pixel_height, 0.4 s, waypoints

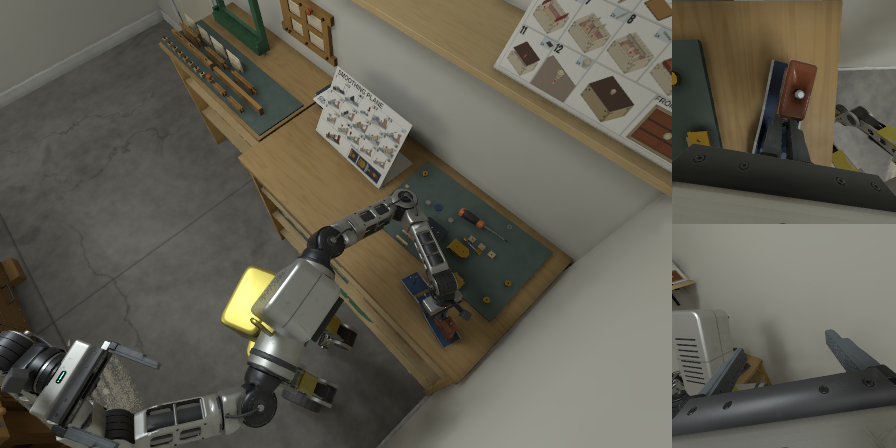R -368 638 31, 92 24 -31, -30 -7 -95, 110. L 248 1251 313, 9 98 -18, -90 0 -45, 8. Base. Camera 1321, -6 88 46, 100 7 0

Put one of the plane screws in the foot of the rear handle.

R131401683 L439314066500500500492 B500500500
